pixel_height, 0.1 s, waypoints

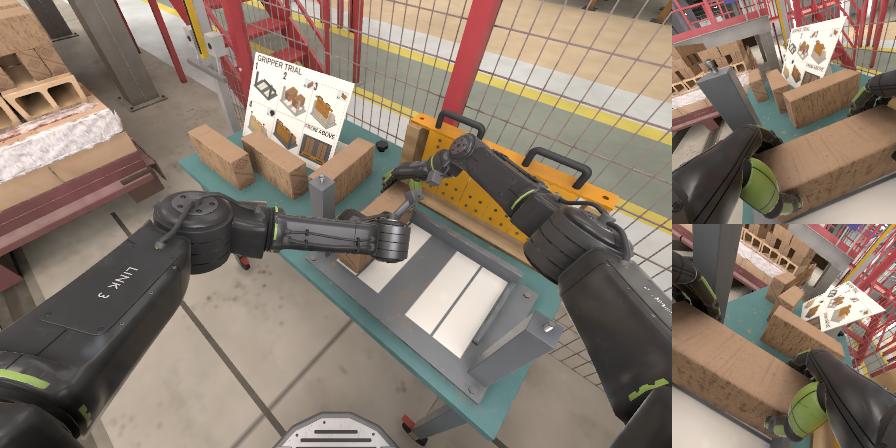R 164 567 554, -13 99 -6, -75 -6 66, 61, tips 15 10 125, 21 85 126, 4 86 126, -13 86 122, -28 87 109. L 57 564 438, 20 92 33, 75 8 -66, 61, tips 12 -7 125, 20 -83 125, 3 -83 126, -13 -84 122, -28 -85 109. Base. Head 0 50. Camera 681, 0 77 64, 100 0 0

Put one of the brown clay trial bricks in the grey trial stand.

R396200108500499500486t503540490i500480498m500490498r500497499l501497501 L358232112500500499485t505460491i500520497m501510497r501505500l501503500 B500500501 E503499
